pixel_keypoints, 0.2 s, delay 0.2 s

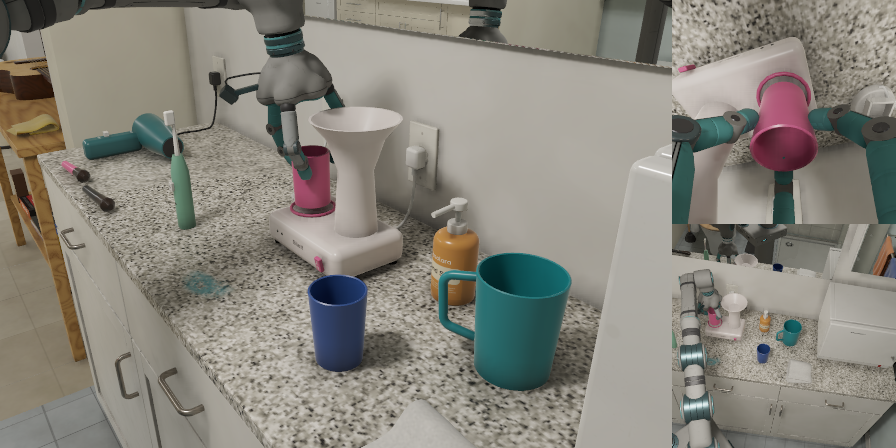R -43 -107 1002, 18 87 46, 19 -49 85, 57, tips 0 -39 178, 33 19 179, -33 19 178. Camera 475, -2 -91 -42

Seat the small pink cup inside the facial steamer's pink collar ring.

R459308505470423511479400498t500512496i486492494m514493494
